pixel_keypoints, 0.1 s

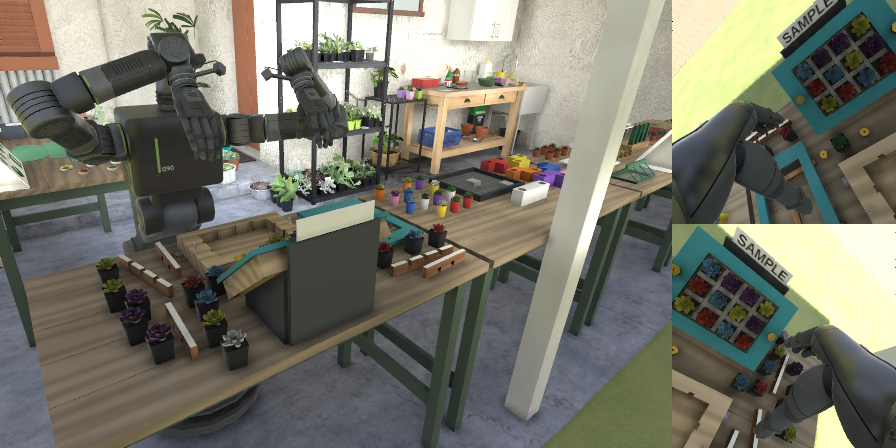R -311 -180 1019, -4 91 41, 59 35 -72, 96, tips 15 -12 123, 21 106 124, 4 106 125, -13 107 122, -28 104 102. L -73 -240 1217, -3 91 41, -59 -35 72, 96, tips 15 12 123, 21 -106 124, 4 -106 125, -13 -107 122, -28 -104 102. Base. Camera 627, 3 -91 -41

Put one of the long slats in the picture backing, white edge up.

R364308501360378501378394501 L474307501 B510534506
